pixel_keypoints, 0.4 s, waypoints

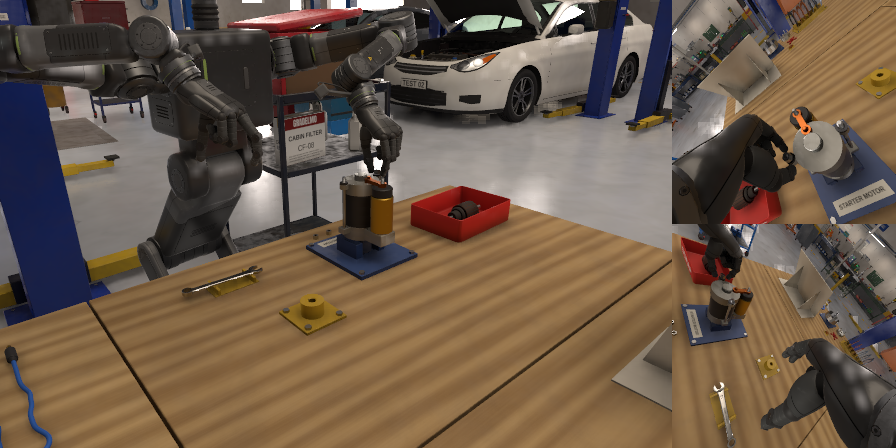R -194 -122 894, 2 92 39, 97 8 -22, 92, tips 15 -7 124, 24 100 125, 6 100 125, -10 40 66, -22 39 59. L 92 -123 1113, 2 93 37, -63 -28 72, 11, tips 15 -28 124, 15 -65 125, 6 -44 74, -10 -41 66, -22 -39 59. Base. Camera 1312, -2 -92 -39

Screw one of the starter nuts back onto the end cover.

R384295499363395499420399499t500500500i500500500m500500500r500500500l500500500 L540336497531418488549416509t500501500i500501500m500500500r500500500l500500500 B500500500
